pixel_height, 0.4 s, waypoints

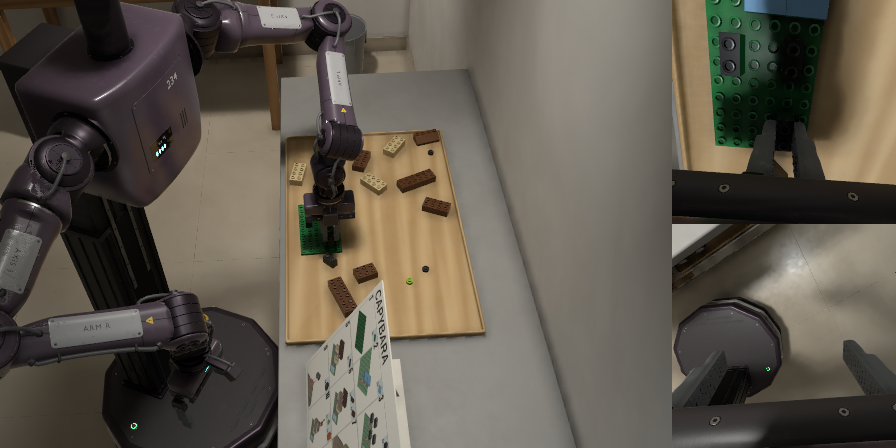R -280 1218 700, 0 100 0, -37 0 -93, 110. L -44 1250 1130, 0 100 0, 100 0 8, 15. Base. Camera 1286, -2 73 68, 100 3 0

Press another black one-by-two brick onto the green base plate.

R203394068 L329235032500500500485 B500500500
